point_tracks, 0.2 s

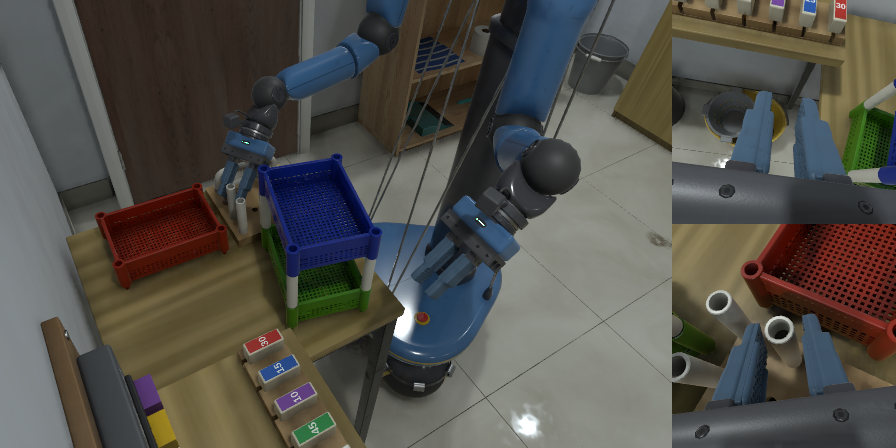R -217 -63 1087, -35 94 -4, -92 -33 23, 31. L 129 81 725, -69 70 15, -52 -64 57, 21. Base. Camera 1582, 6 -69 -72
0: (251.4, 139.3, 1.092)
1: (241.8, 196.6, 1.081)
2: (220.7, 189.0, 1.093)
10: (491.5, 220.6, 0.707)
11: (418.7, 271.1, 0.737)
12: (437.1, 291.8, 0.713)
base: (0.000, 0.000, 0.000)

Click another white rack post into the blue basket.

0: (251.4, 139.1, 1.092)
1: (235.3, 194.1, 1.085)
2: (227.0, 191.1, 1.090)
10: (491.5, 220.6, 0.707)
11: (418.8, 271.1, 0.737)
12: (437.1, 291.8, 0.713)
